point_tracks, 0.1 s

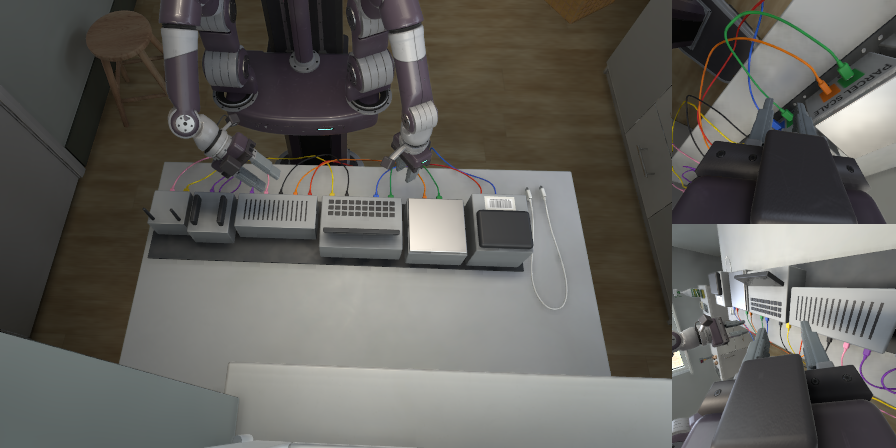R -162 -105 1073, 71 50 48, -70 47 54, 46. L 183 -136 1186, 1 43 90, 54 76 -37, 30. Base. Camera 1139, -2 -41 -91
0: (223.9, 148.5, 1.014)
1: (275.2, 170.8, 1.055)
2: (257.8, 185.4, 1.091)
10: (411.7, 143.4, 1.077)
11: (411.0, 177.5, 1.176)
12: (399.4, 163.7, 1.195)
base: (0.000, 0.000, 0.000)

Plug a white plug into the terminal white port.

0: (223.9, 148.5, 1.015)
1: (275.1, 170.7, 1.055)
2: (257.8, 185.4, 1.091)
10: (421.7, 143.7, 1.079)
11: (421.5, 176.8, 1.179)
12: (407.4, 164.7, 1.195)
